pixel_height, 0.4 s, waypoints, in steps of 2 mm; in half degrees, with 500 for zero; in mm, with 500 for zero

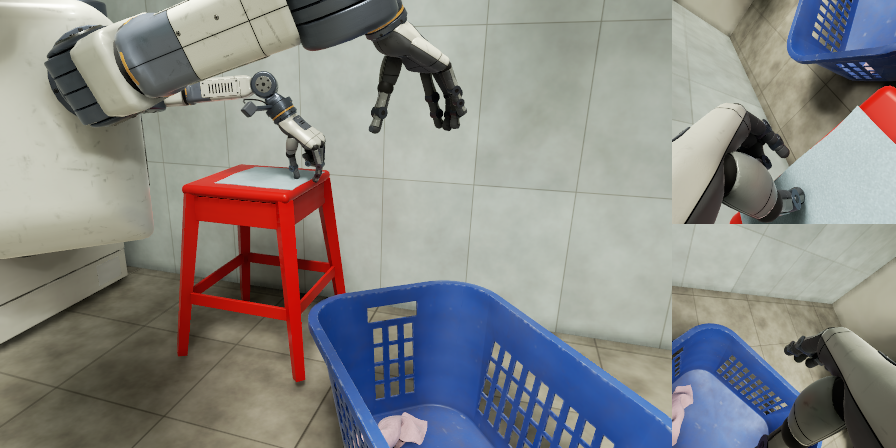R 107 84 733, 0 100 -1, 88 1 47, 96, tips 15 -12 123, 21 106 124, 4 106 125, -13 107 122, -28 104 102. L -71 251 1143, 0 98 18, -92 -8 39, 20, tips 13 -21 125, 15 -70 125, 6 -44 74, -10 -41 66, -22 -39 60. Camera 715, 0 31 95, 100 1 0

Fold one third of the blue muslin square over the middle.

R409122315t500500500 L313179227512499529483t504493499i500500500m500500499r500500499l501500499
